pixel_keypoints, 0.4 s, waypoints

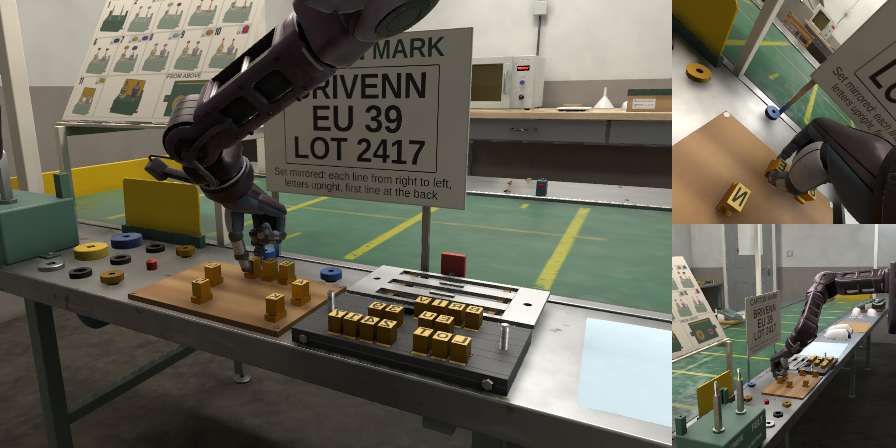R -112 48 717, 2 97 23, 50 -21 84, 5, tips 13 26 105, 13 50 106, 5 37 61, -8 34 55, -18 33 49. Base. Camera 242, -1 -97 -24

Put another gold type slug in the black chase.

R411407497411543500421538494t501510498i501492498m500500496r500500498l501500497
